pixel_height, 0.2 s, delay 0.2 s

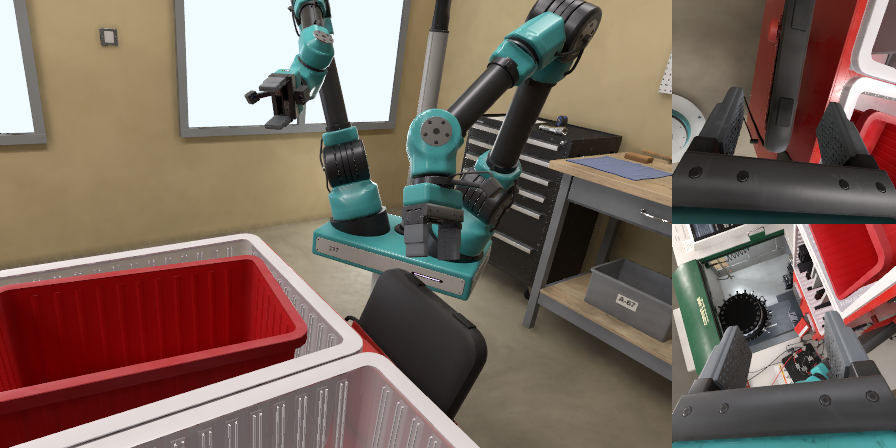R -119 162 1002, -29 24 -93, 14 97 20, 70. L 184 321 693, 5 86 -50, -79 -28 -54, 70. Camera 618, 3 38 92, 100 -8 0

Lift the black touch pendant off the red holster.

R287108455525489539500 L432250297
